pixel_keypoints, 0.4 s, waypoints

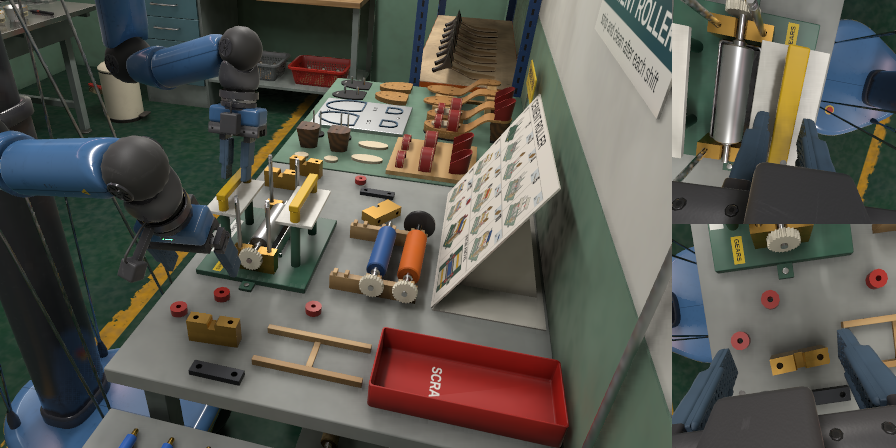R -202 58 816, 14 55 83, 98 7 -21, 92. L -187 -96 1022, -9 95 30, -97 -15 19, 28. Base. Camera 1467, 3 -84 -54

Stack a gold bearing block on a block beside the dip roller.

R345576484338601497408617506 L411291517396386515424388523 B500500500
